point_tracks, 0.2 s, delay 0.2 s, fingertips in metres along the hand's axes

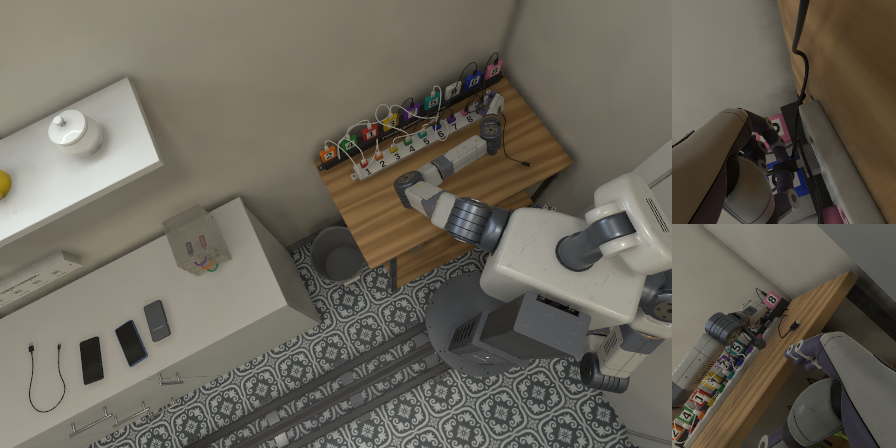R 666 -6 1413, -91 -34 22, 39 -89 23, 96, tips 15 -12 123, 21 106 124, 4 106 125, -13 107 122, -28 104 102. L 522 -455 1546, -42 -63 66, -84 55 -1, 1, tips 17 -35 106, 21 -58 109, 7 -45 63, -10 -43 56, -22 -42 51. Base. Camera 2256, -13 -31 -94
0: (573.4, 233.7, 1.386)
1: (530.8, 236.9, 1.400)
2: (540.7, 205.7, 1.426)
3 thumb: (0.015, -0.012, 0.123)
4 index: (0.021, 0.106, 0.124)
5 middle: (0.004, 0.106, 0.125)
6 ring: (-0.013, 0.107, 0.122)
7 little: (-0.028, 0.104, 0.102)
10: (501.3, 112.7, 1.467)
11: (476.6, 99.1, 1.546)
12: (481.5, 95.9, 1.546)
13 thumb: (0.017, -0.035, 0.106)
14 index: (0.021, -0.058, 0.109)
15 middle: (0.007, -0.045, 0.063)
16 ring: (-0.010, -0.043, 0.056)
17 little: (-0.022, -0.042, 0.051)
base: (0.000, 0.000, 0.000)

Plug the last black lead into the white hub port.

0: (573.3, 233.6, 1.387)
1: (530.8, 236.8, 1.400)
2: (540.6, 205.6, 1.426)
10: (500.6, 114.1, 1.473)
11: (476.2, 100.5, 1.552)
12: (480.8, 97.5, 1.552)
13 thumb: (0.021, -0.051, 0.098)
14 index: (0.022, -0.041, 0.097)
16 ring: (-0.010, -0.043, 0.057)
17 little: (-0.021, -0.042, 0.052)
